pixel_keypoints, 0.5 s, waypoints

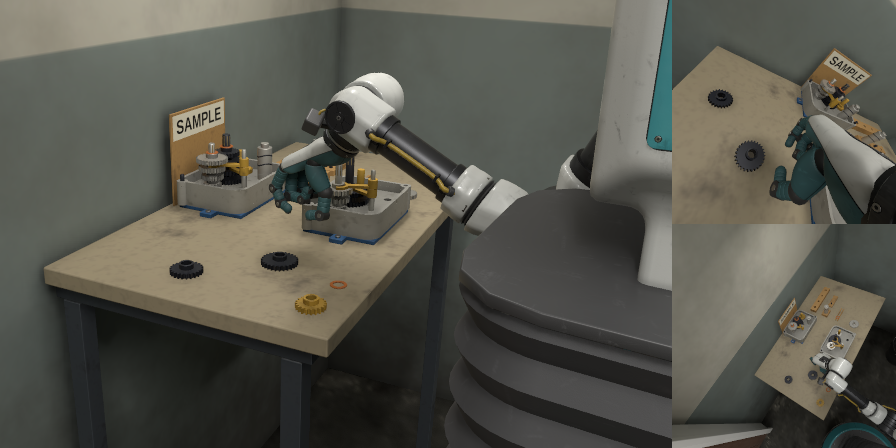R -57 -8 1121, -10 96 28, -76 -25 60, 18, tips 17 24 107, 17 70 107, 6 43 74, -10 40 66, -21 39 59. Base. Camera 1261, 4 -93 -36

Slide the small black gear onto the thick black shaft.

R449421493454539493434533484t501500500i500500500m500500500r500500500l500500500 B500500500
